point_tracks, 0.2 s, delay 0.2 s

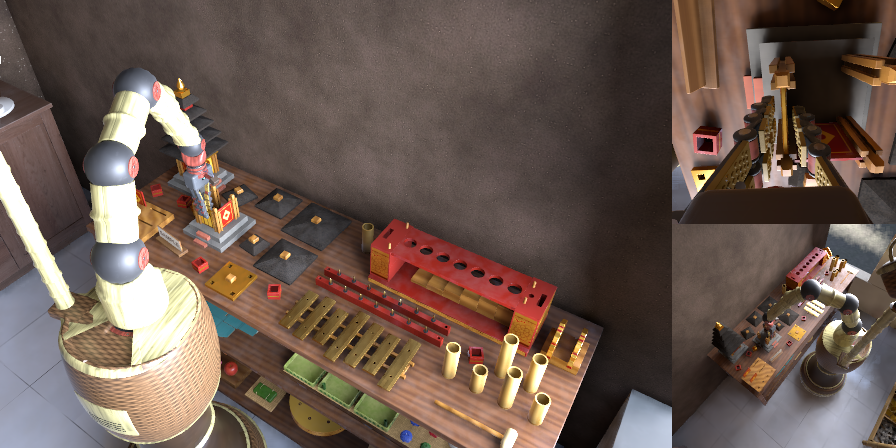R -458 -51 2002, 1 74 67, 56 -56 61, 19. Base. Camera 1422, -2 -74 -67
0: (199.0, 181.6, 1.921)
1: (201.1, 211.5, 1.990)
2: (208.9, 205.5, 2.014)
base: (0.000, 0.000, 0.000)

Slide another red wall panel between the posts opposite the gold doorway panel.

0: (196.0, 173.0, 1.901)
1: (197.9, 203.8, 1.969)
2: (206.4, 197.4, 1.994)
